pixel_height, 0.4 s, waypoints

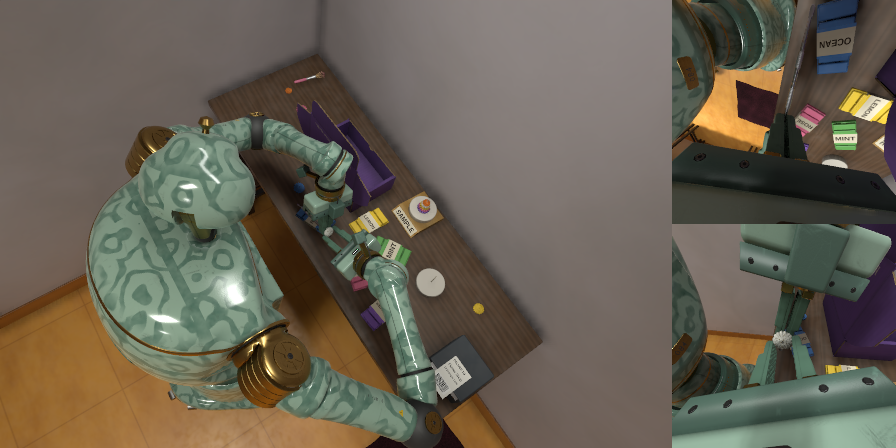R 76 1047 431, -55 48 68, 69 -20 70, 23. L 57 1054 453, -2 94 -34, 83 21 52, 3. Base. Camera 1200, 7 91 40, 100 -8 0

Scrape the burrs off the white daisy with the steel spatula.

R330236152457537551494 L325226146500500500497
